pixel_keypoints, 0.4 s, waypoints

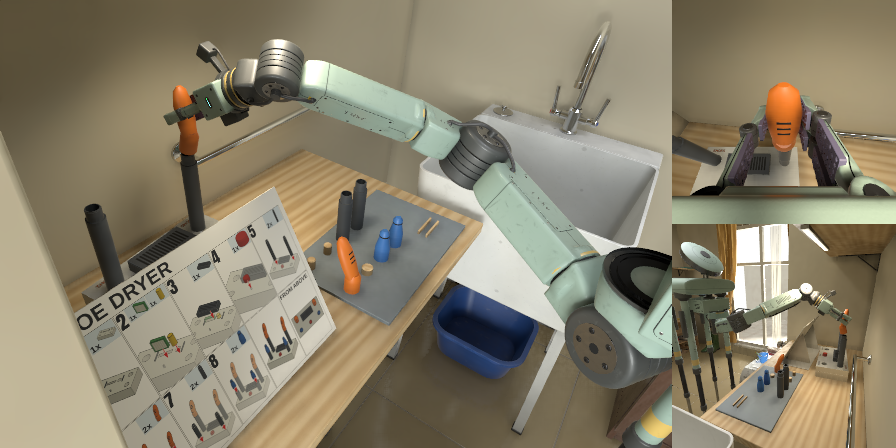R -278 -201 858, -79 11 60, 48 -50 72, 35. Base. Camera 1514, 6 -79 -61

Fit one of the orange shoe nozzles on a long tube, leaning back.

R392320510345345522353339492 B500500500
